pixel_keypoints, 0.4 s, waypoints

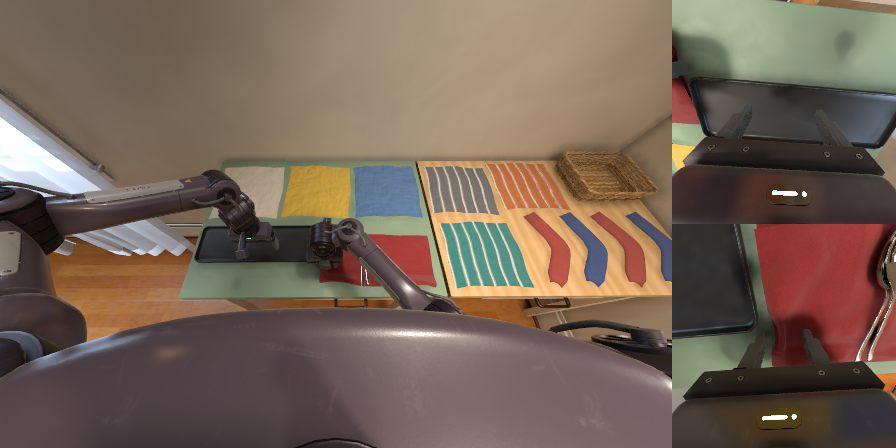R -33 140 778, 1 50 87, 100 -1 -1, 52. L -246 73 737, 0 49 87, -100 0 0, 91. Base. Head 0 60. Camera 1549, 0 -49 -87

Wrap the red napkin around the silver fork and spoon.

R488540515 L412506500 E500499
